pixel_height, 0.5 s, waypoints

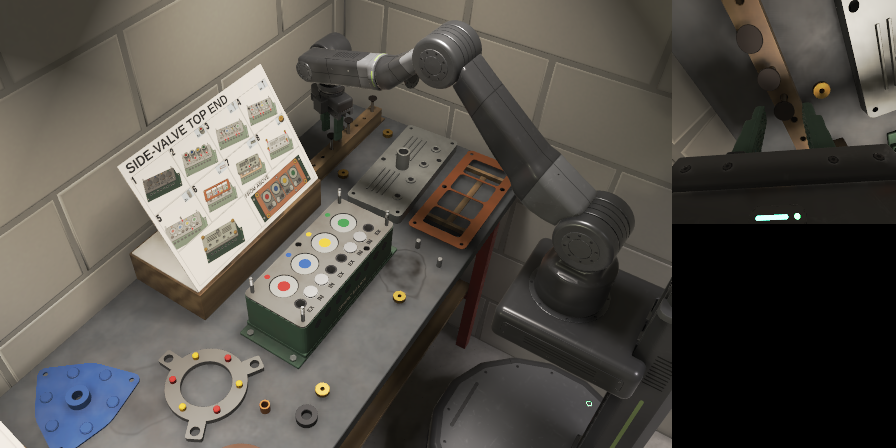R -6 1040 1352, 0 100 0, 62 0 -79, 40. Base. Camera 1149, 0 71 70, 100 0 0

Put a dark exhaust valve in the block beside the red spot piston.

R331132102500500500460 B500500500
